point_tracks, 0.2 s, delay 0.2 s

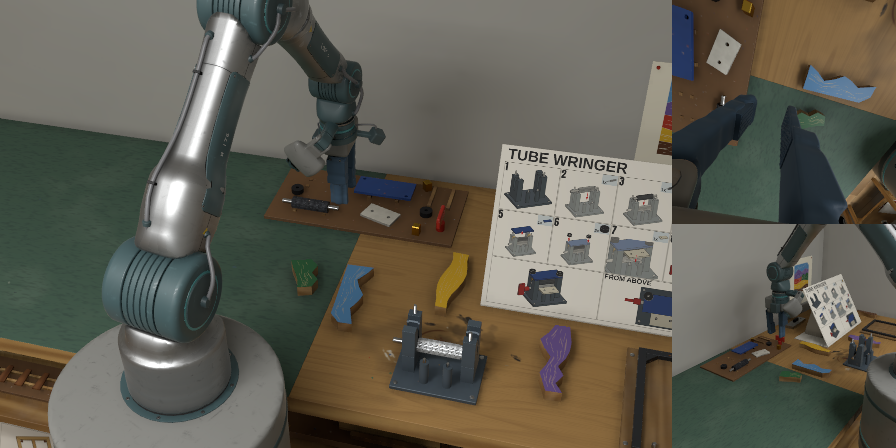R 8 -54 1825, 4 80 60, -28 59 -76, 35. Base. Camera 1238, -3 -79 -62
0: (337.1, 141.0, 1.753)
1: (343.3, 186.5, 1.846)
2: (335.4, 203.0, 1.804)
base: (0.000, 0.000, 0.000)

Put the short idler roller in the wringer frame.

0: (313.4, 137.5, 1.859)
1: (320.1, 180.3, 1.954)
2: (312.1, 195.9, 1.912)
